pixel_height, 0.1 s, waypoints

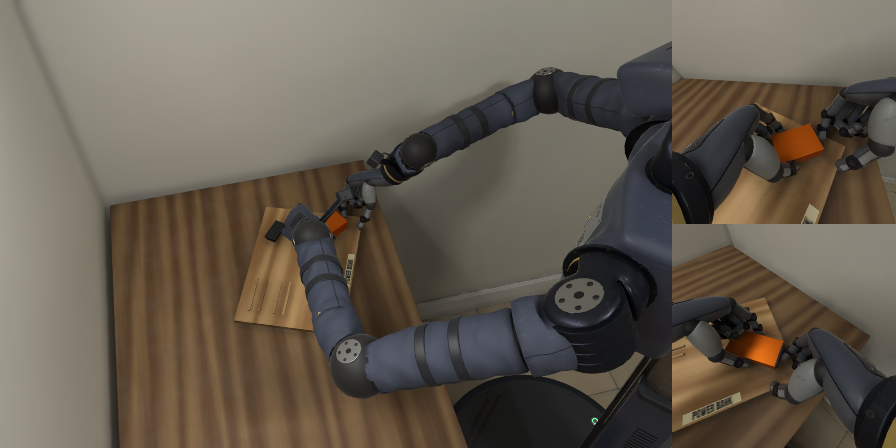R 21 1160 946, -27 82 -50, -66 22 72, 23, tips 15 20 124, 15 73 125, 6 43 75, -10 40 66, -22 39 60. L -46 1164 921, 37 87 34, 68 0 -73, 29, tips 15 -16 124, 15 -74 125, 6 -45 63, -10 -42 56, -22 -42 51. Base. Camera 1192, -1 78 63, 100 1 0

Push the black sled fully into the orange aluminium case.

R348219031500500500501t500500500i500500500m500500500r500500500l501500500 L320228028500500500485t502477495i503521495m500500500r500500500l500500500 B500500499
